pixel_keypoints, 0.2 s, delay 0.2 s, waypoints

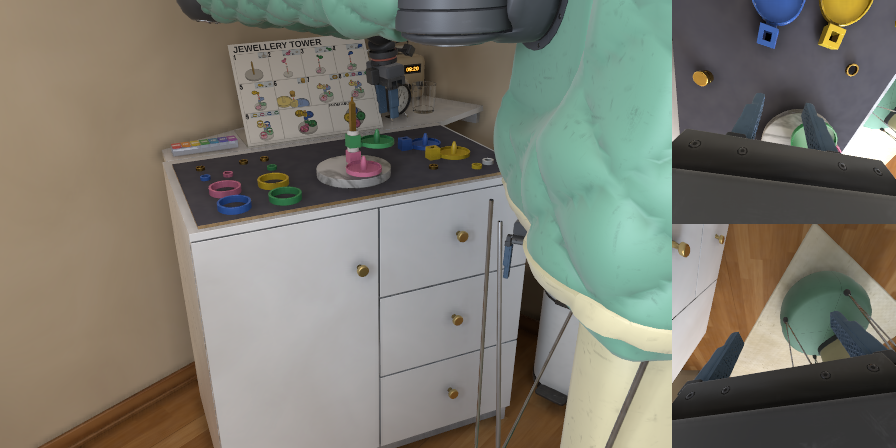R 428 115 1312, -4 96 28, 90 16 -41, 110. L 132 -286 1538, 13 88 46, 42 37 -83, 48. Camera 1329, -3 -91 -42

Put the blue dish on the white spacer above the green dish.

R704499500666570500728587500 L569284559574356555563346554
